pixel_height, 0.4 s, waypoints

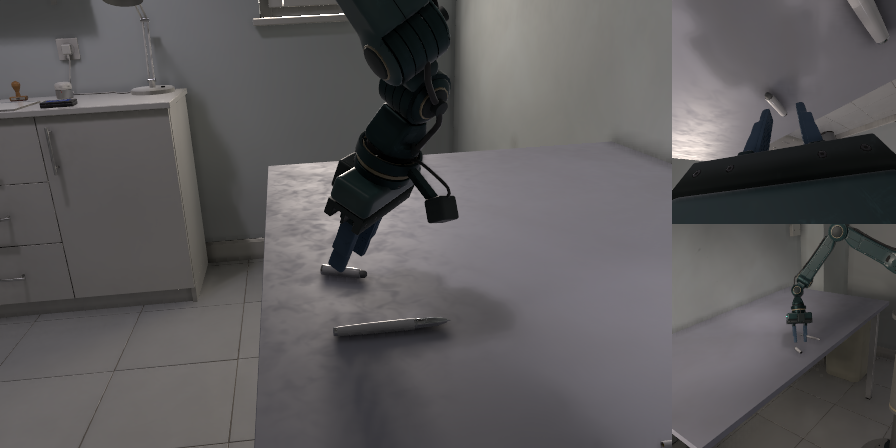R 3 267 637, -31 89 32, -58 9 -81, 34. Camera 311, -2 34 94, 100 5 0

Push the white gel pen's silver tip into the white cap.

R358268047482503437500
